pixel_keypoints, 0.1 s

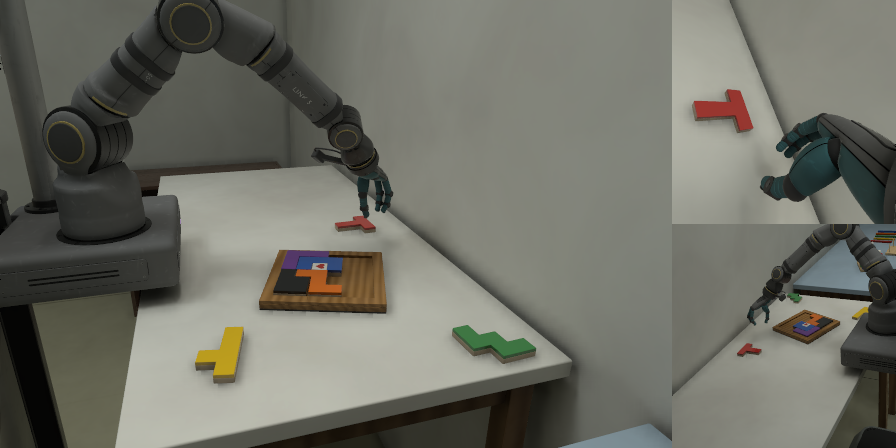R 78 -30 1010, 1 94 35, 66 -27 70, 34, tips 13 17 104, 18 63 105, 4 65 105. Base. Camera 1188, 0 -94 -35

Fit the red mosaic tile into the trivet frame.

R534399552524480558541475543t500501500i500499500m500499500 B500500500
